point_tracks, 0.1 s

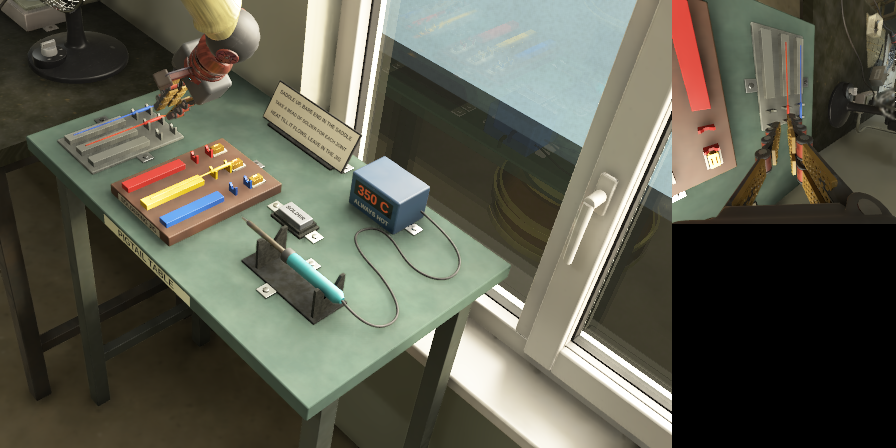R -294 -209 1432, -50 27 82, -48 -88 -1, 11. Base. Camera 882, 10 -75 -65
0: (194.3, 77.8, 1.333)
1: (174.5, 113.4, 1.432)
2: (166.2, 98.1, 1.432)
base: (0.000, 0.000, 0.000)

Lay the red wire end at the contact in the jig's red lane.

0: (182.0, 78.2, 1.361)
1: (163.5, 112.7, 1.460)
2: (155.3, 97.7, 1.460)
